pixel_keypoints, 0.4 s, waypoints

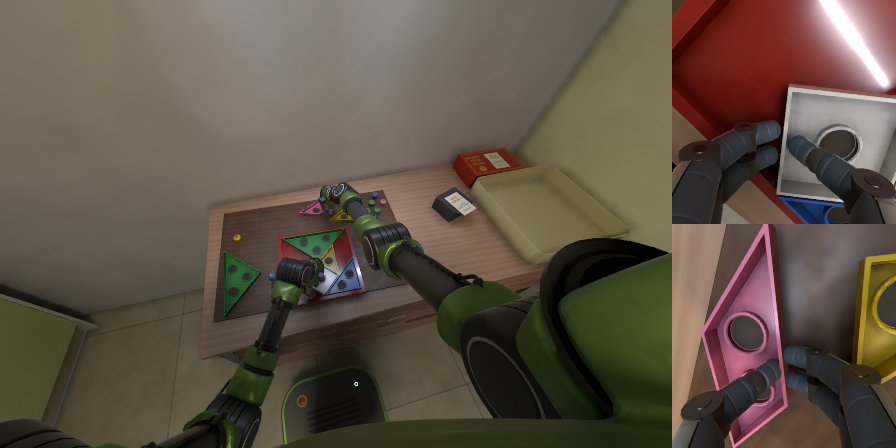R -48 -63 1091, -18 42 89, 64 73 -22, 0, tips 0 -9 145, 12 8 147, -12 8 147. L -80 226 864, -2 63 78, 54 -64 54, 6, tips 0 12 144, 12 -11 146, -12 -11 146. Base. Camera 868, 0 -60 -80

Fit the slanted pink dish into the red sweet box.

R492450477t500527484i500479489m500479489 L473563471478582477472594470t500502501i500499500m500499500 B500500500
